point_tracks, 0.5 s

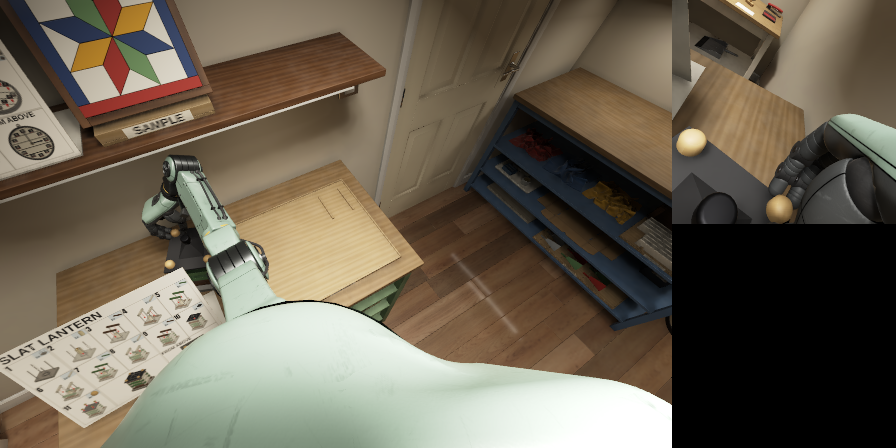R -507 23 882, 0 55 84, -98 17 -11, 24, tips 20 35 148, 31 78 150, 8 78 149, -13 49 79. Base. Camera 936, 0 -55 -83
0: (153.4, 207.8, 0.782)
1: (181.5, 229.1, 0.885)
2: (166.8, 231.6, 0.880)
3: (0.020, 0.035, 0.148)
4: (0.031, 0.078, 0.150)
5: (0.008, 0.078, 0.149)
6: (-0.013, 0.049, 0.079)
base: (0.000, 0.000, 0.000)

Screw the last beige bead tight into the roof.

0: (153.3, 206.9, 0.782)
1: (181.1, 227.1, 0.887)
2: (166.6, 232.6, 0.876)
3: (0.019, 0.034, 0.148)
6: (-0.013, 0.049, 0.080)
